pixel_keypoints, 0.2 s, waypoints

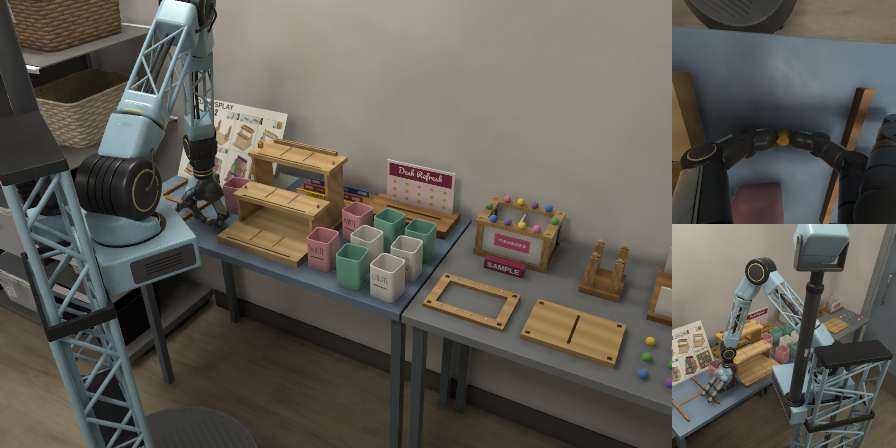R -412 -3 1980, -2 84 55, -86 -30 42, 15, tips 0 -21 158, 30 124 157, 0 17 160, -30 125 157. Base. Camera 1020, -3 -85 -52

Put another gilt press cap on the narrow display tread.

R369449499376498501370496498t500500499i500495504m500497498r500494505 B500500500
